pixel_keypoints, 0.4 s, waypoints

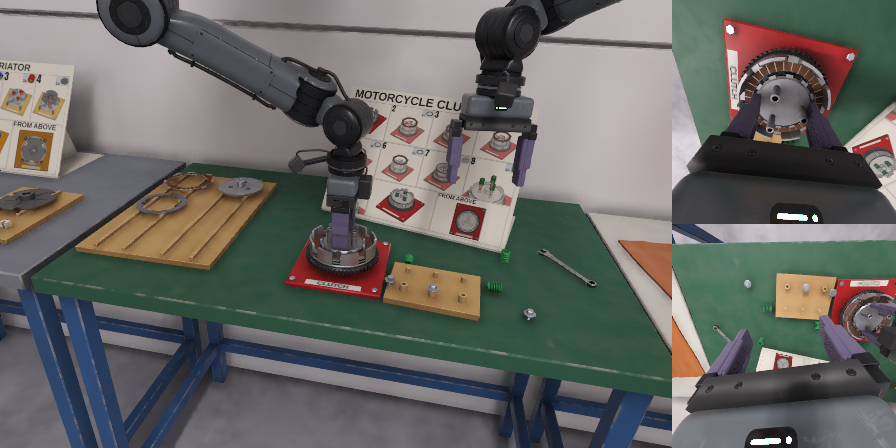R 235 -76 740, -4 93 36, -100 -5 1, 94. L 14 16 874, -3 89 46, 20 -44 87, 62. Base. Camera 488, 3 -89 -46

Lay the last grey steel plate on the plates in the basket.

R659310500 L507390481508473475501496490 B500500500
